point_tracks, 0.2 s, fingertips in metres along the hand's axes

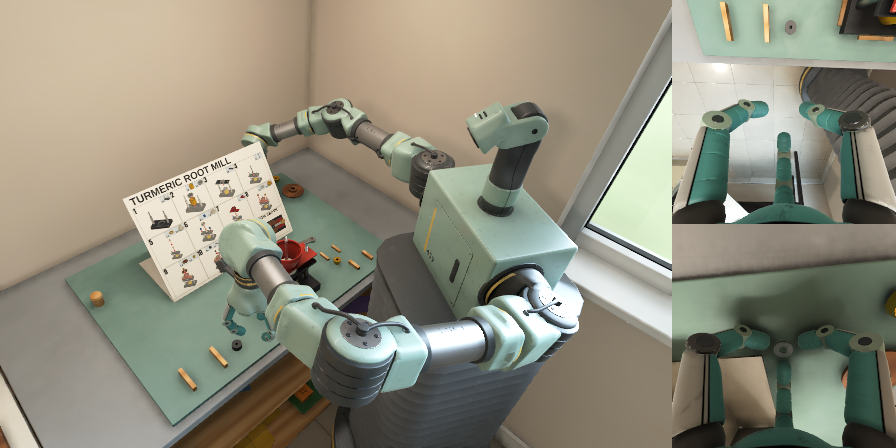R -263 -87 1535, -7 74 67, 98 -8 18, 35, tips 0 -26 133, 22 13 133, -22 13 133. L -163 208 901, -6 74 67, 21 -64 74, 41, tips 0 28 147, 25 -14 147, -25 -14 147. Base. Camera 986, 6 -74 -67
0: (257.4, 169.5, 1.455)
1: (251.0, 198.5, 1.530)
2: (267.2, 197.5, 1.540)
3 thumb: (0.000, -0.026, 0.133)
4 index: (0.022, 0.013, 0.133)
5 middle: (-0.022, 0.013, 0.133)
10: (251.3, 287.1, 0.821)
11: (260.1, 313.3, 0.923)
12: (249.6, 337.9, 0.878)
13 thumb: (0.000, 0.028, 0.147)
14 index: (0.025, -0.014, 0.147)
15 middle: (-0.025, -0.014, 0.147)
base: (0.000, 0.000, 0.000)

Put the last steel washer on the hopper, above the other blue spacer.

0: (257.5, 169.9, 1.456)
1: (251.1, 198.8, 1.531)
2: (267.3, 197.8, 1.541)
5 middle: (-0.022, 0.012, 0.133)
10: (251.4, 287.1, 0.821)
11: (260.2, 313.3, 0.923)
12: (249.8, 337.9, 0.878)
